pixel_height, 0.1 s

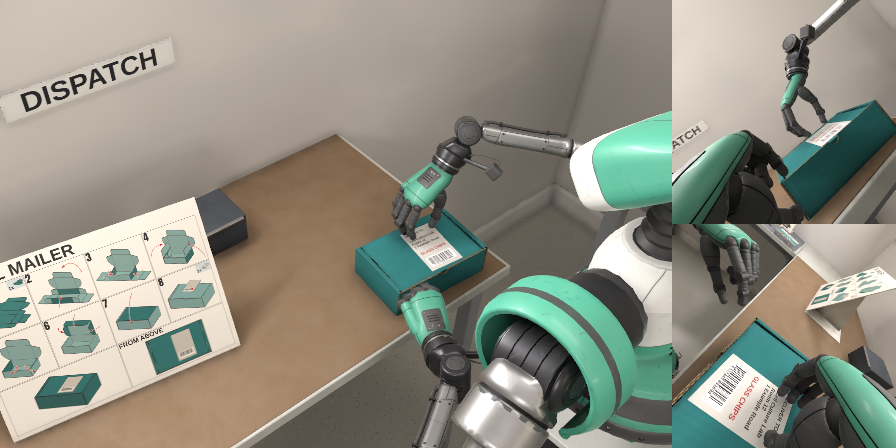R 188 1044 1083, 0 100 0, -82 0 -57, 39, tips 15 20 125, 21 74 125, 4 74 125, -12 75 122, -28 77 109. L 169 1058 882, -16 73 66, 16 68 -71, 21, tips 15 -21 125, 16 -72 125, 6 -44 74, -10 -40 66, -21 -40 59. Base. Camera 1137, 1 69 72, 100 -1 0

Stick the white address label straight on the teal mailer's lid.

R420230084500500500499t500500500i500500500m500500500r500500500l500500500 L403307093496513500500t499500500i499501500m500500500r500500500l501500499 B500500500
